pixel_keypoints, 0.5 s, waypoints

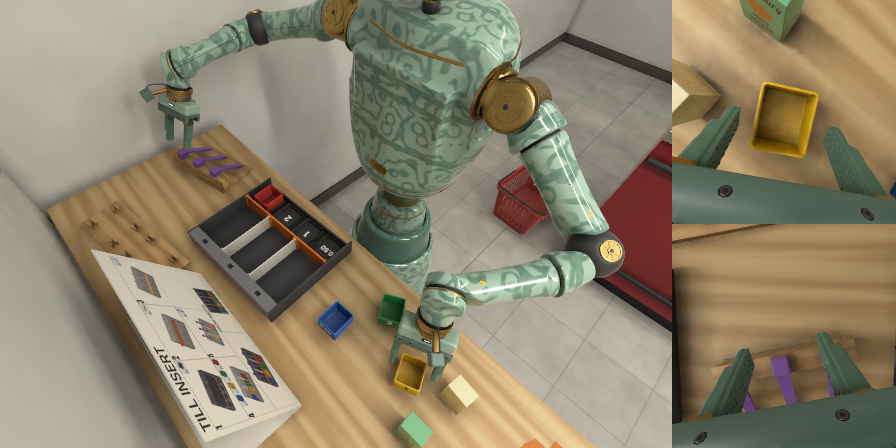R -449 -239 1067, -23 81 53, -83 -45 33, 60. L 163 298 786, -16 82 55, -92 -32 22, 80. Base. Camera 857, 2 -61 -79

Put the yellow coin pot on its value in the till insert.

R343312500 L590662515558708510590728518
